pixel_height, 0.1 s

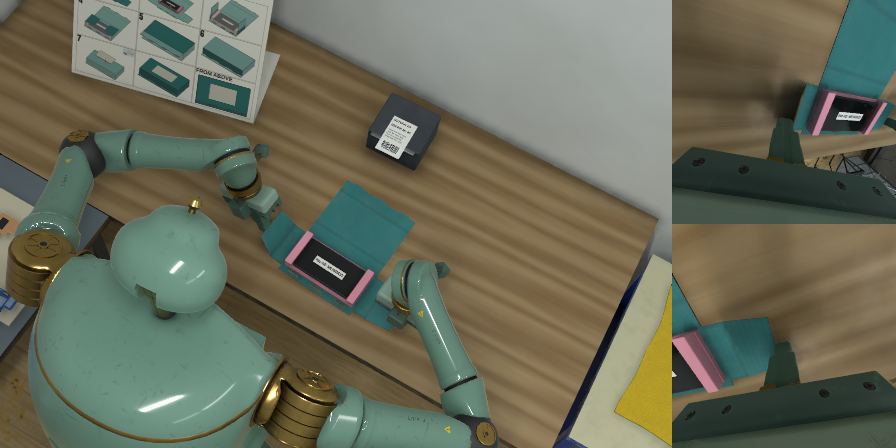R 233 1736 626, 0 100 0, 82 0 -57, 0. L -42 1698 812, 28 94 -19, 79 -34 -52, 0. Base. Camera 1748, 5 90 43, 100 -6 0

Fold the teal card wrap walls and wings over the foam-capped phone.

R400321010500500500500 L271227054502500503501 B500500500
